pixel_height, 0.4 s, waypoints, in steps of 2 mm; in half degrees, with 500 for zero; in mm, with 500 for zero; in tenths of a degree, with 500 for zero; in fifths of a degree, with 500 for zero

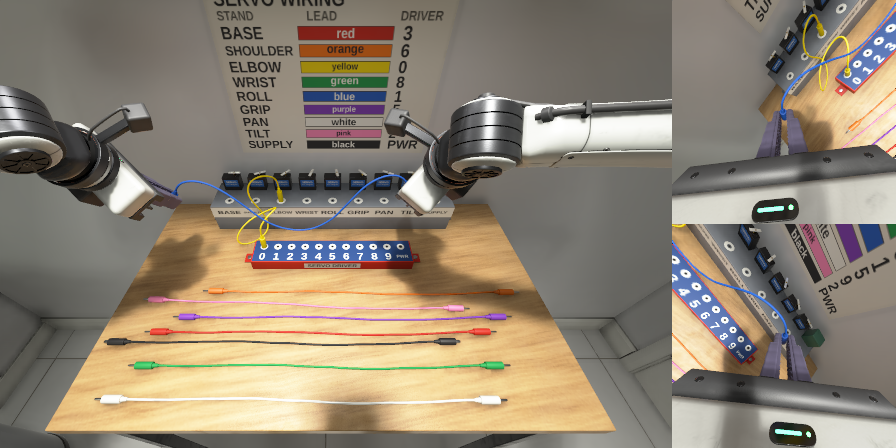R 147 333 417, 1 76 65, 66 -49 56, 10. L -305 332 391, -3 81 59, 72 43 -55, 11. Base. Head 0 46. Camera 1305, 0 72 70, 100 0 0

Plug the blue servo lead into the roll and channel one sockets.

R361185485502488546490 L213205477513466457489 B500500500
